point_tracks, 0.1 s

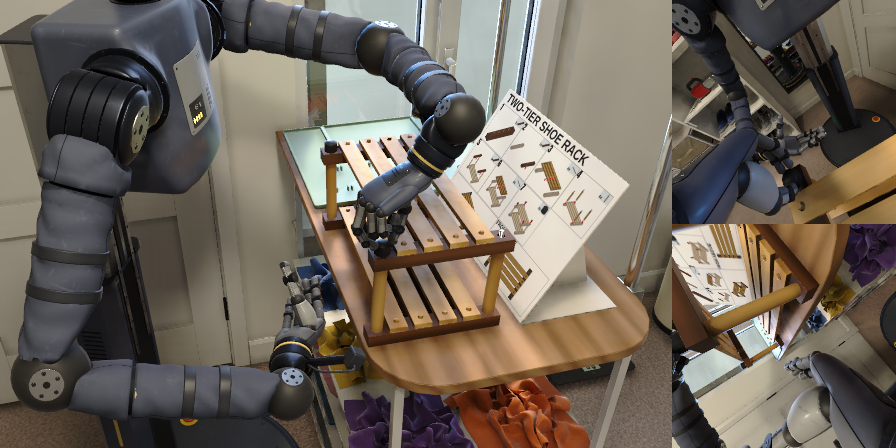R -60 87 1109, -21 -91 37, 32 29 90, 96, tips 15 -12 123, 21 106 124, 4 106 125, -13 107 122, -28 104 102. L 72 21 1055, 1 83 55, 97 -15 20, 18, tips 14 -30 124, 23 -63 125, 7 -63 126, -10 -40 66, -21 -39 59. Base. Camera 806, -1 -84 -55
0: (312.8, 347.2, 1.065)
1: (284.7, 267.8, 1.057)
2: (311.0, 283.3, 1.161)
3: (0.015, -0.012, 0.123)
4: (0.021, 0.106, 0.124)
5: (0.004, 0.106, 0.125)
6: (-0.013, 0.107, 0.122)
7: (-0.028, 0.104, 0.102)
10: (383.2, 169.1, 0.989)
11: (392.5, 234.9, 1.059)
12: (369.4, 238.5, 1.051)
13: (0.014, -0.030, 0.124)
14: (0.023, -0.063, 0.125)
15: (0.007, -0.063, 0.126)
16: (-0.010, -0.040, 0.066)
17: (-0.021, -0.039, 0.059)
base: (0.000, 0.000, 0.000)

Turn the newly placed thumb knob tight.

0: (313.1, 347.1, 1.065)
1: (285.0, 267.6, 1.057)
2: (311.3, 283.2, 1.161)
10: (384.5, 166.0, 0.987)
11: (393.9, 232.9, 1.055)
12: (369.3, 235.4, 1.050)
13: (0.013, -0.029, 0.124)
15: (0.006, -0.063, 0.126)
17: (-0.021, -0.039, 0.060)
